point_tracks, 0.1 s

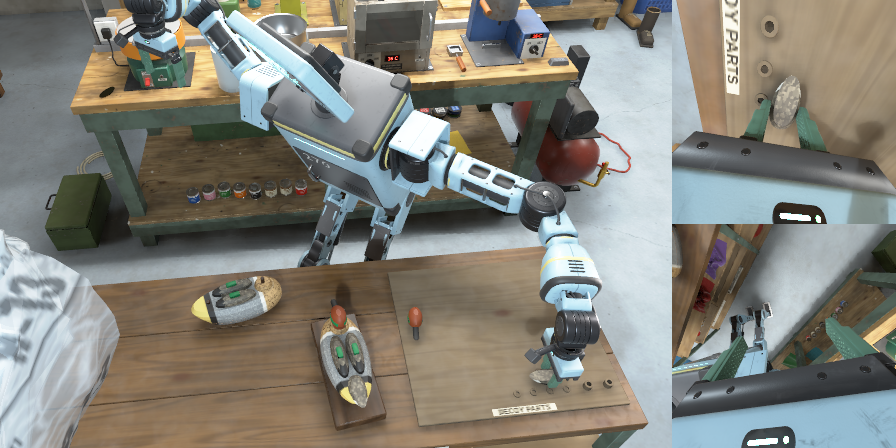R -453 -394 1420, 2 67 74, -83 -41 39, 110. L 510 358 1278, 2 68 73, -7 -73 68, 37. Base. Camera 1221, -1 -67 -74
0: (152.0, 31.8, 1.332)
1: (181.8, 81.7, 1.395)
2: (147.2, 67.1, 1.445)
10: (563.6, 347.5, 1.190)
11: (544.7, 362.4, 1.298)
12: (553.0, 384.4, 1.259)
base: (0.000, 0.000, 0.000)

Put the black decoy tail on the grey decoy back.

0: (152.0, 31.7, 1.331)
1: (181.8, 81.6, 1.395)
2: (147.2, 67.0, 1.445)
10: (565.5, 344.4, 1.180)
11: (547.0, 361.5, 1.284)
12: (553.9, 379.8, 1.252)
